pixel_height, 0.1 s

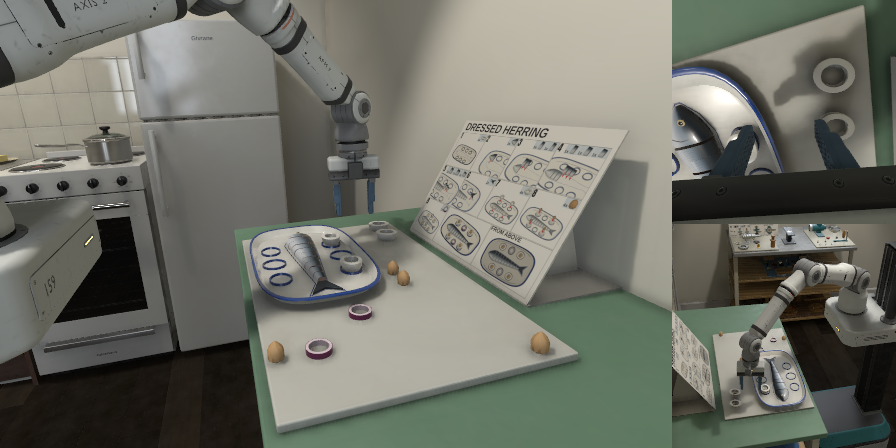R 32 242 909, 0 100 1, 100 0 9, 62. Camera 327, -1 29 96, 100 4 0

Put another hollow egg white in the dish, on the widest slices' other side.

R369209072500515500500
